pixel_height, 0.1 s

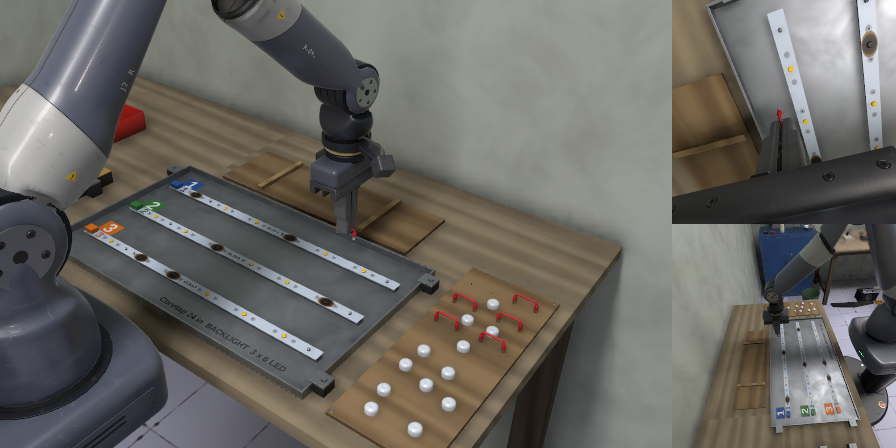R 18 583 895, 1 100 1, -61 1 -79, 2. Base. Camera 640, 0 55 84, 100 -1 0

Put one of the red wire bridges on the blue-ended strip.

R315216055500500500498 B500500500
